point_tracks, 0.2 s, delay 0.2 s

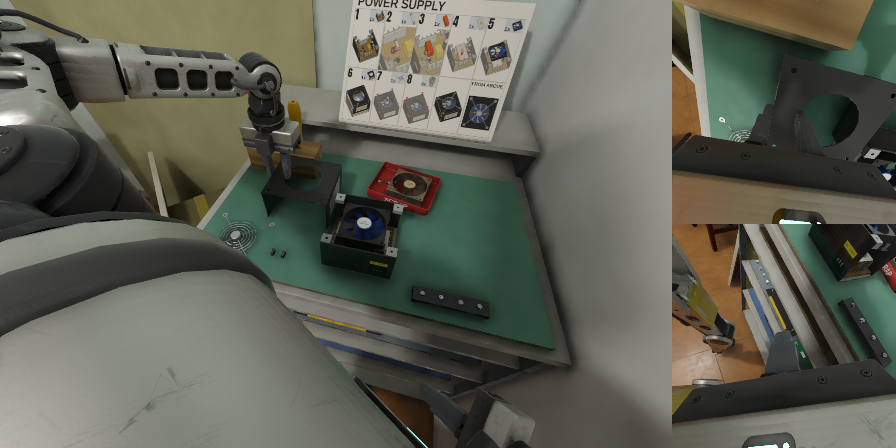R 142 259 404, -43 -10 90, 45 -88 12, 0. L -133 -123 619, 0 63 78, 97 19 -15, 31. Base. Head 44 51. Camera 506, 0 -63 -78
0: (508.2, 465.8, 0.296)
1: (425.3, 399.3, 0.403)
2: (430.7, 386.7, 0.405)
10: (268.0, 122.9, 0.525)
11: (288.2, 172.1, 0.615)
12: (267.9, 168.5, 0.622)
base: (0.000, 0.000, 0.000)
head: (0.766, 0.889)

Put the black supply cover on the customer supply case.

0: (508.3, 465.9, 0.296)
1: (425.4, 399.3, 0.403)
2: (430.8, 386.7, 0.405)
10: (268.1, 121.4, 0.523)
11: (286.2, 170.6, 0.613)
12: (269.9, 167.8, 0.619)
head: (0.764, 0.888)
